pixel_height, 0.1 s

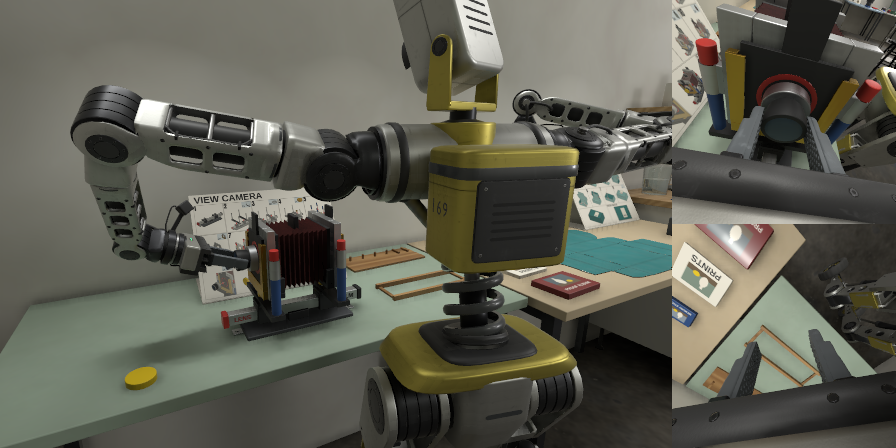R 461 158 975, 0 100 0, -12 0 -99, 54. L -213 279 794, 85 34 41, 44 -1 -90, 44. Base. Camera 450, 0 24 97, 100 1 0

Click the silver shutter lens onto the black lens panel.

R517188292 L241259170500500500490 B500500500
